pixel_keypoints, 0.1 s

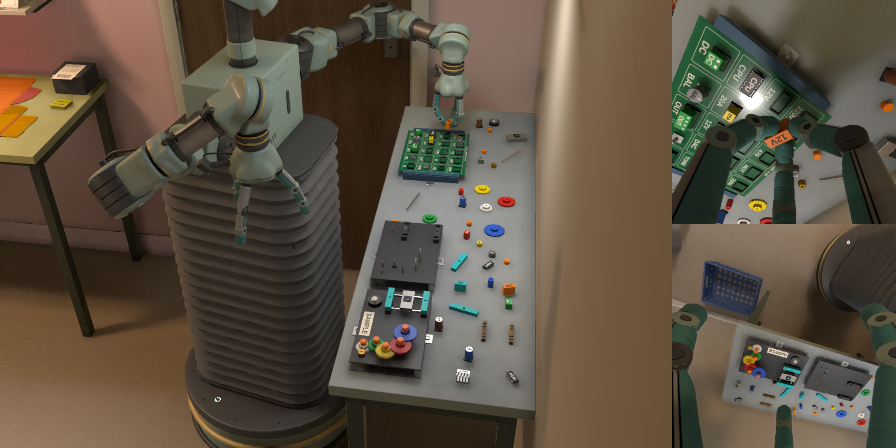R -140 -21 1473, 4 81 59, 38 -56 74, 142, tips 0 -82 147, 71 41 147, -71 41 147. L 325 -293 2232, 4 82 57, 55 -49 67, 10, tips 0 13 146, 12 -6 147, -11 -6 147. Base. Camera 1164, -4 -81 -59

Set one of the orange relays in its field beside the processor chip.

R418400500405519500443448500t500500500 L613288507611344506609349508t500495498i493503496m507503496
